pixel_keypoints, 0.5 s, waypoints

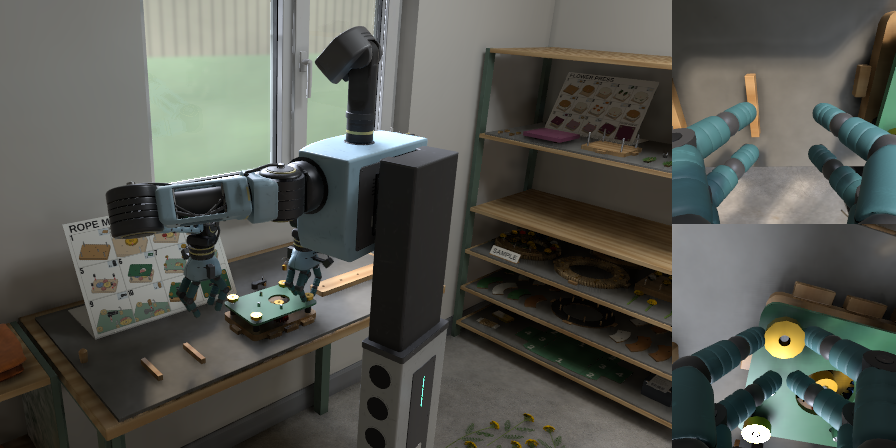R -90 189 1639, -4 94 34, -55 26 -79, 24, tips 19 -19 131, 19 21 131, -19 10 127, -19 -9 127. L -323 201 1454, -4 94 34, 75 -19 63, 40, tips 18 28 131, 19 -28 131, -19 -28 131, -19 28 131. Base. Camera 820, 4 -94 -34

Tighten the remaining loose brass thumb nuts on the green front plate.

R468541500469598497464604504t500508498i501487496m500500500r500500500 L381541540383598546383616532t500500500i500500500m500500499r500500500 B500500500
